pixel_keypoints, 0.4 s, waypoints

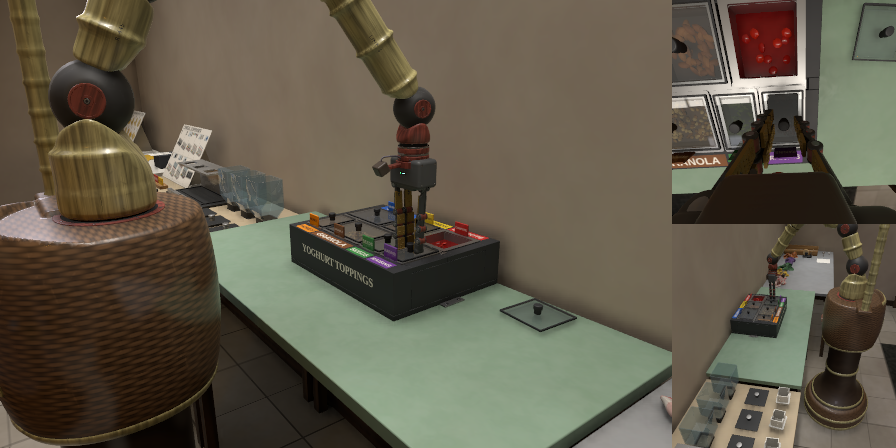R 160 37 1087, 2 96 29, 54 23 -81, 32. Base. Camera 491, -3 -96 -29

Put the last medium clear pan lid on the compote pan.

R578424490569503491585512490 B500500500
